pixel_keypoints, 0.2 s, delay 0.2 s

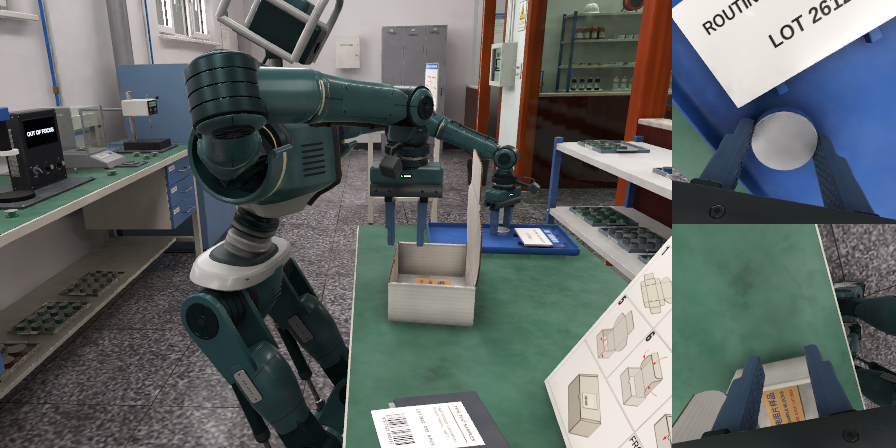R 113 22 829, 2 95 30, -98 -3 18, 36. L 475 14 1473, 1 96 29, -78 19 -60, 51. Base. Camera 478, -2 -96 -30

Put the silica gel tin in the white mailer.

R570410500 L657432486647495490662490482 B500500500
